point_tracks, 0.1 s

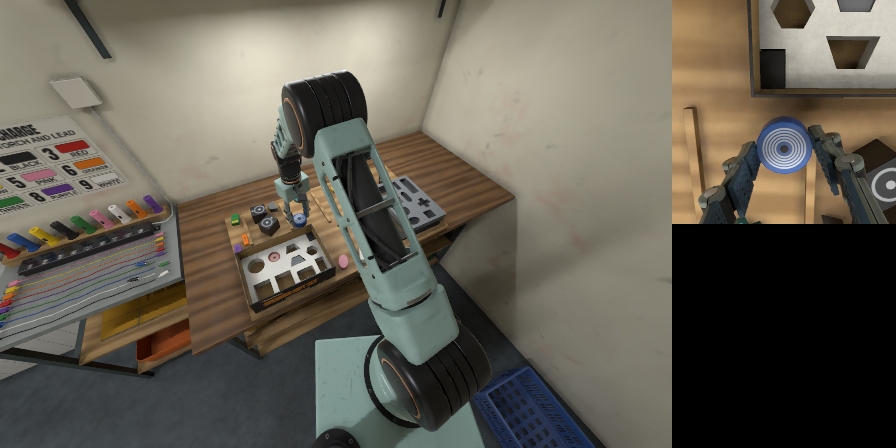R -139 -29 840, 0 62 78, -74 53 -42, 54. Base. Camera 724, 0 -63 -78
0: (293.3, 192.0, 0.747)
1: (305.8, 210.4, 0.856)
2: (290.0, 220.5, 0.825)
base: (0.000, 0.000, 0.000)

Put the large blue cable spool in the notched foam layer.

0: (289.3, 183.2, 0.705)
1: (301.9, 204.2, 0.813)
2: (287.2, 213.8, 0.784)
